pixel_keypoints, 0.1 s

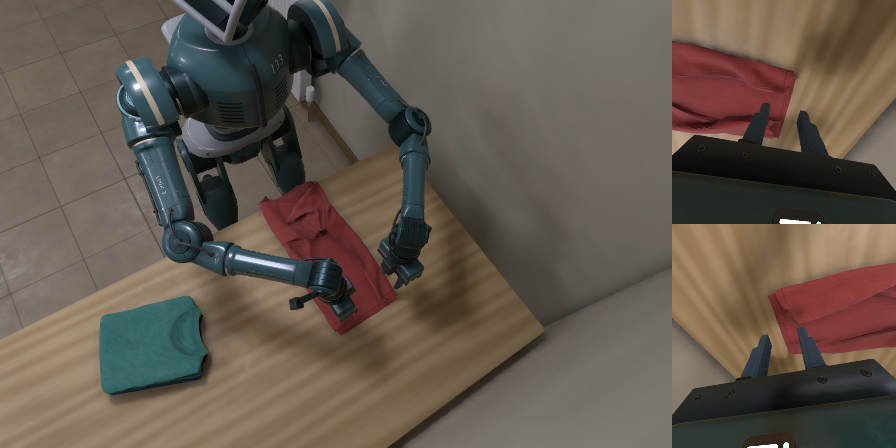R 14 199 1106, 17 43 89, -52 -72 45, 38. L 142 133 1146, -9 54 84, 56 72 -41, 39. Base. Camera 2010, 8 -43 -90

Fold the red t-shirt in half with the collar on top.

R496600501511636501499608501 L565544501562592501548565501 B513505500
